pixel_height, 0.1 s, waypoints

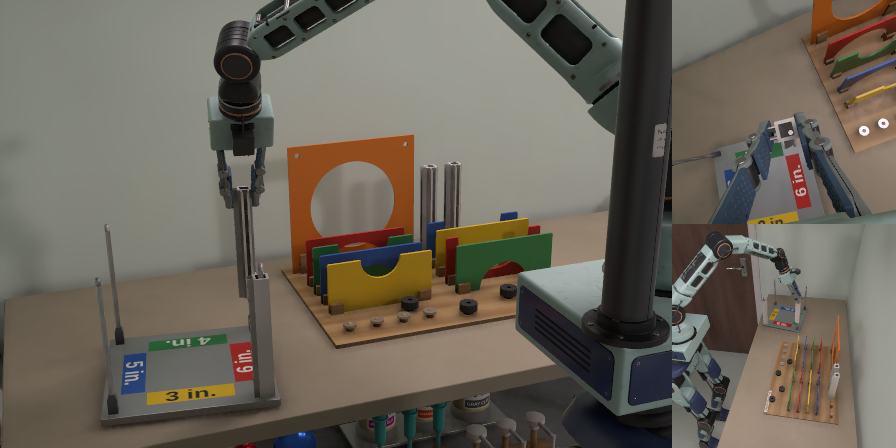R -164 435 1389, -9 89 46, 98 0 18, 29. Base. Camera 696, -1 33 94, 100 2 0

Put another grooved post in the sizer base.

R242206236500500500471 B500500500
